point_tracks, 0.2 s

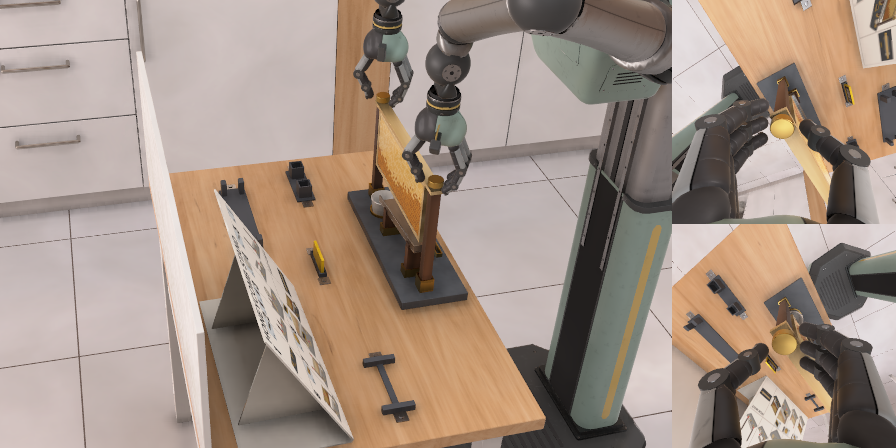R 98 -275 2043, -3 81 59, 98 15 -15, 36, tips 0 -27 145, 23 26 147, 0 26 147, -23 26 146. L 182 -86 1787, -3 80 59, -96 -19 21, 36, tips 0 27 144, 23 -26 146, 0 -26 146, -23 -26 146. Base. Camera 1266, 3 -81 -59
0: (385.2, 39.8, 1.972)
1: (368.4, 90.4, 2.047)
2: (394.5, 93.9, 2.038)
3: (0.000, -0.027, 0.145)
4: (0.023, 0.026, 0.147)
5: (0.000, 0.026, 0.147)
6: (-0.023, 0.026, 0.146)
10: (440.3, 119.9, 1.716)
11: (419.1, 173.6, 1.793)
12: (448.8, 179.2, 1.782)
13: (0.000, 0.027, 0.144)
14: (0.023, -0.026, 0.146)
15: (0.000, -0.026, 0.146)
16: (-0.023, -0.026, 0.146)
base: (0.000, 0.000, 0.000)

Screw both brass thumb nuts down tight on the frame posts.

0: (386.4, 39.6, 1.972)
1: (370.2, 93.5, 2.035)
2: (395.2, 90.6, 2.049)
3: (0.000, -0.028, 0.145)
6: (-0.023, 0.025, 0.146)
10: (442.0, 120.4, 1.716)
11: (421.0, 178.3, 1.781)
12: (450.2, 175.6, 1.792)
14: (0.023, -0.025, 0.146)
15: (0.000, -0.027, 0.146)
16: (-0.023, -0.027, 0.146)
